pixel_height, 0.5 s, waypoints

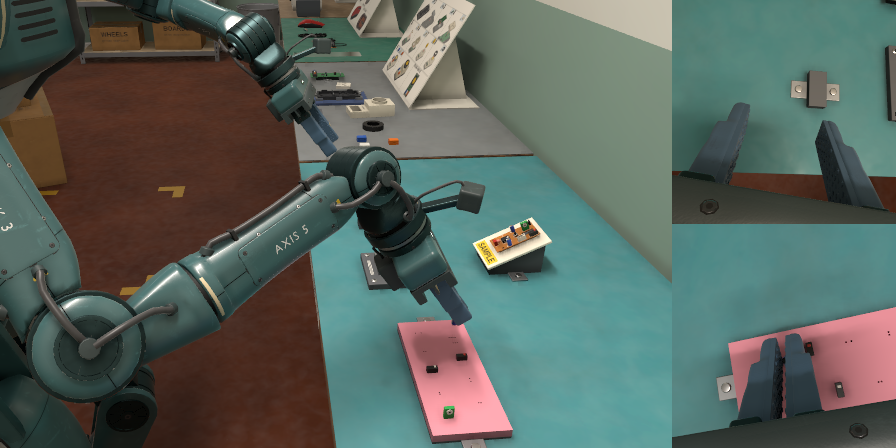R 145 422 592, 56 83 6, 10 0 -100, 5. L -9 361 987, 59 81 -3, -4 -1 -100, 50. Base. Camera 494, 0 46 89, 100 -1 0

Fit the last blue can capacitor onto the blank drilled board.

R417245070500500500495 L328140133 B500500500
